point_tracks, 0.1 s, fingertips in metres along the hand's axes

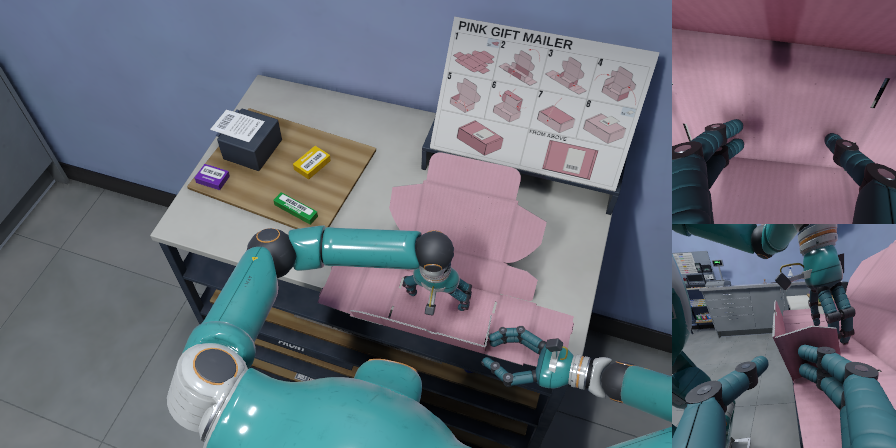R 308 248 1328, -88 -15 44, 39 -75 53, 33, tips 0 -26 146, 12 23 146, -12 24 147. L 215 152 1439, 16 44 88, -95 -17 26, 89, tips 0 54 145, 12 -52 147, -12 -52 147. Base. Camera 2129, -8 -60 -80
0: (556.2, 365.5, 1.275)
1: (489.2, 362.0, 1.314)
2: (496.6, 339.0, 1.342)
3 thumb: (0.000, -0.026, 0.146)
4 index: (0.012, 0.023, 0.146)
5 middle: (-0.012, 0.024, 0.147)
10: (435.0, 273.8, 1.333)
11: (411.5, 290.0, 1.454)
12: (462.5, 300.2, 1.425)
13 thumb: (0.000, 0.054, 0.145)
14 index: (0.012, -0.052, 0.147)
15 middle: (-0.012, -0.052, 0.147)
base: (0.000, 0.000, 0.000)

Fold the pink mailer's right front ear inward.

0: (541.5, 358.1, 1.284)
1: (475.3, 355.2, 1.323)
2: (483.2, 331.8, 1.352)
4 index: (0.012, 0.025, 0.147)
5 middle: (-0.012, 0.025, 0.147)
10: (434.0, 276.3, 1.341)
11: (413.7, 293.1, 1.459)
12: (457.6, 302.0, 1.435)
13 thumb: (0.000, 0.050, 0.146)
14 index: (0.012, -0.044, 0.148)
15 middle: (-0.012, -0.053, 0.147)
